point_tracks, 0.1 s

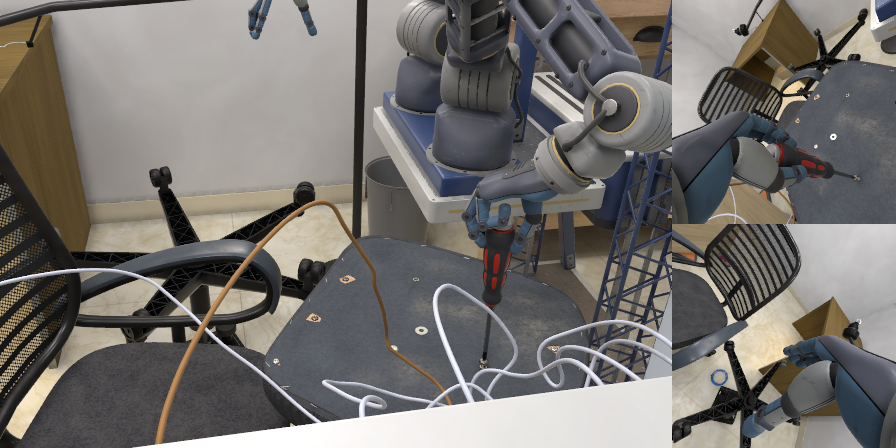R -91 -337 1220, 0 86 51, -98 9 -15, 81, tips 13 -10 103, 18 89 104, 3 90 105, -11 90 102. L 191 18 815, -5 85 52, 87 29 -40, 21, tips 11 -20 104, 19 -52 105, 4 -55 105, -8 -36 47. Camera 1289, 1 -86 -51
0: (280.4, -41.6, 1.158)
1: (311.3, 29.3, 1.228)
2: (254.1, 31.9, 1.212)
3: (0.013, -0.010, 0.103)
4: (0.018, 0.089, 0.104)
5: (0.003, 0.090, 0.105)
6: (-0.011, 0.090, 0.102)
10: (516.8, 144.8, 0.753)
11: (514.9, 243.4, 0.807)
12: (481.4, 232.9, 0.823)
13: (0.011, -0.020, 0.104)
14: (0.019, -0.052, 0.105)
15: (0.004, -0.055, 0.105)
16: (-0.008, -0.036, 0.047)

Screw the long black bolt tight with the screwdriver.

0: (280.6, -41.6, 1.158)
1: (311.4, 29.3, 1.228)
2: (254.2, 31.9, 1.212)
10: (515.7, 143.2, 0.753)
11: (508.6, 238.2, 0.814)
12: (486.5, 237.2, 0.814)
13: (0.011, -0.042, 0.097)
14: (0.018, -0.047, 0.103)
15: (0.005, -0.039, 0.098)
